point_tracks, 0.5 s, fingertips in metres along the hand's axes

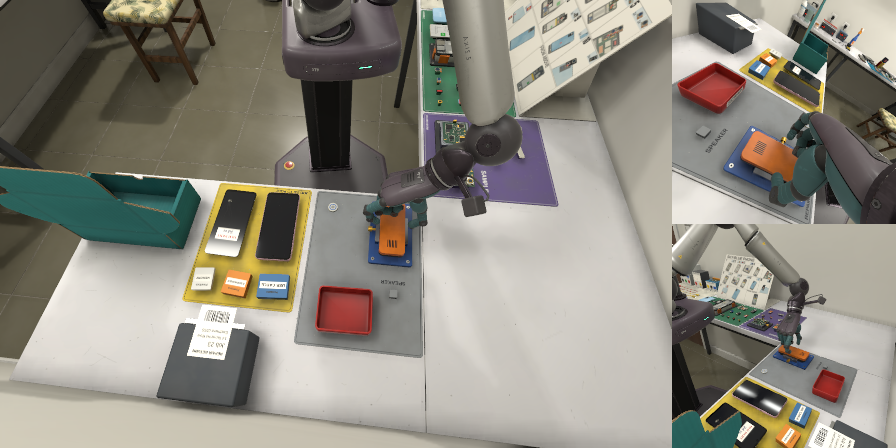R 114 2 632, -1 60 80, -99 -10 6, 35, tips 15 12 112, 15 82 112, 6 43 74, -10 40 66, -22 39 60. Base. Camera 609, -1 -46 -89
0: (403.5, 181.1, 0.536)
1: (406.5, 225.3, 0.630)
2: (378.4, 222.6, 0.633)
3 thumb: (0.015, 0.012, 0.112)
4 index: (0.015, 0.082, 0.112)
5 middle: (0.006, 0.043, 0.074)
6 ring: (-0.010, 0.040, 0.066)
7 little: (-0.022, 0.039, 0.060)
base: (0.000, 0.000, 0.000)

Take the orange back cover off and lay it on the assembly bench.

0: (400.6, 188.2, 0.556)
1: (404.1, 230.1, 0.650)
2: (376.8, 227.5, 0.653)
6 ring: (-0.010, 0.040, 0.065)
7 little: (-0.021, 0.039, 0.059)
